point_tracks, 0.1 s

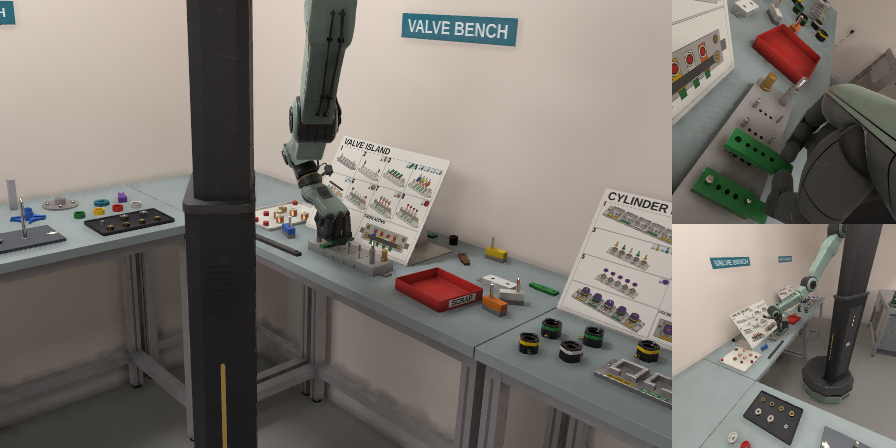R -8 55 1825, 0 96 29, 64 22 -73, 4, tips 22 39 128, 25 69 131, 8 54 76, -13 52 67. Base. Camera 666, 3 -95 -31
0: (332.1, 199.8, 1.791)
1: (329.2, 242.7, 1.834)
2: (334.9, 244.9, 1.817)
3: (0.022, 0.039, 0.128)
4: (0.025, 0.069, 0.131)
5: (0.008, 0.054, 0.076)
6: (-0.013, 0.052, 0.067)
base: (0.000, 0.000, 0.000)

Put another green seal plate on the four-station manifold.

0: (332.1, 200.6, 1.792)
1: (330.1, 243.5, 1.834)
2: (335.0, 245.4, 1.820)
3: (0.023, 0.045, 0.126)
4: (0.025, 0.062, 0.127)
